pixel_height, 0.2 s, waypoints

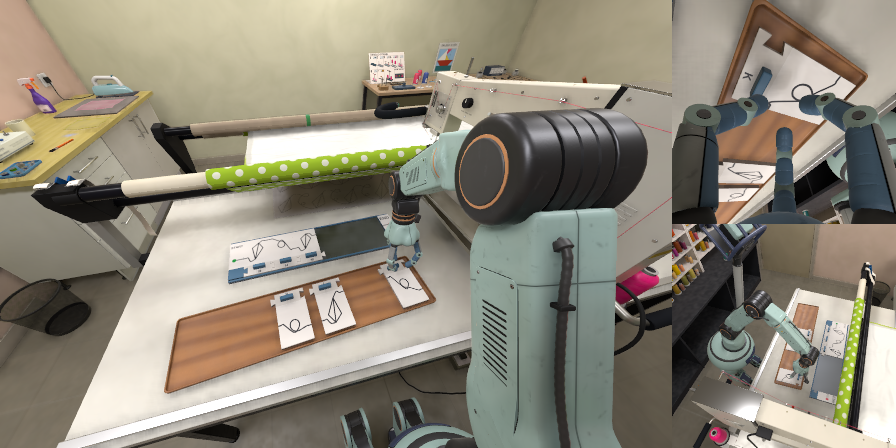R 192 560 409, 7 97 -24, 30 -25 -92, 34, tips 0 -26 146, 21 13 146, -21 13 146. Base. Head -14 44. Camera 631, 0 70 72, 100 0 0

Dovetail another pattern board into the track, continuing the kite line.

R398262070500500500500t500501500i500500500m500500500 B500501500
